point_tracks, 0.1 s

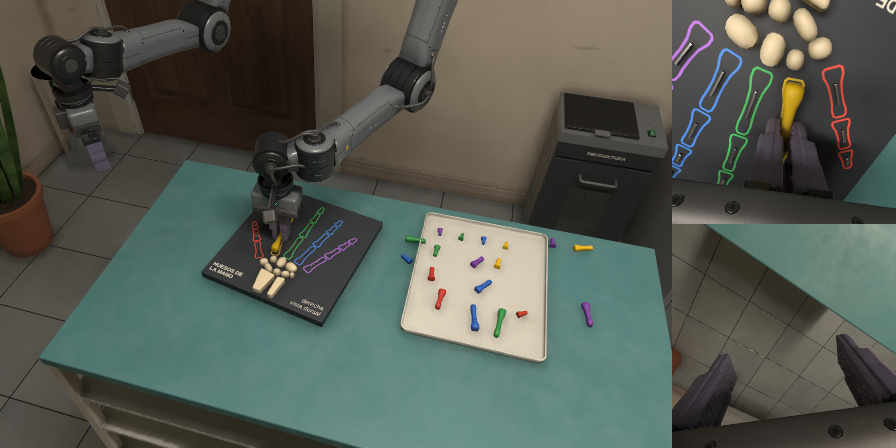R -495 -150 1130, 0 70 71, 46 63 -62, 94. L -118 17 1171, 0 70 71, -97 -17 17, 10. Base. Camera 892, 0 -70 -72
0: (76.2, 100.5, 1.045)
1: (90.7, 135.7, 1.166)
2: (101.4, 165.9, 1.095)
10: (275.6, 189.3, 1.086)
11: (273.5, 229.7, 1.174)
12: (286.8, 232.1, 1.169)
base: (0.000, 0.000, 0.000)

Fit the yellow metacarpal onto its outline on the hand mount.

0: (76.2, 100.5, 1.045)
1: (90.8, 135.7, 1.166)
2: (101.4, 165.9, 1.095)
10: (275.9, 191.0, 1.088)
11: (275.9, 231.6, 1.176)
12: (284.8, 233.3, 1.172)
